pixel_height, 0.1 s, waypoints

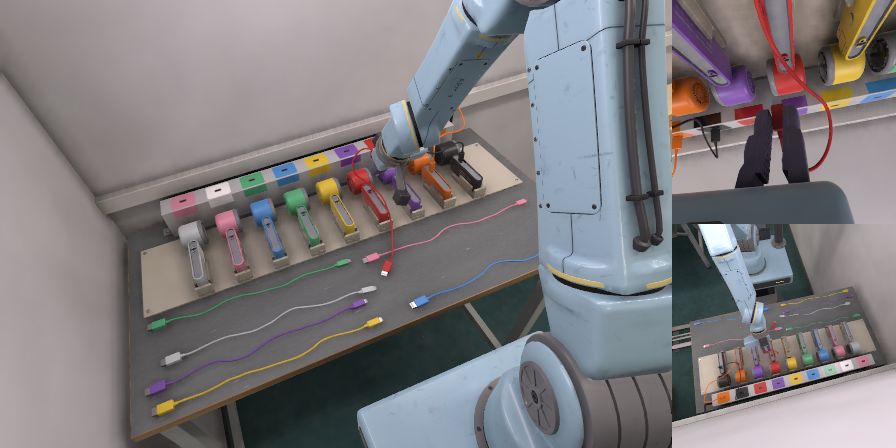R 49 517 628, -28 84 46, -90 -5 -44, 11. Base. Camera 640, -6 73 68, 100 8 0

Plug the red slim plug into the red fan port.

R369176102507508497489 B500501500
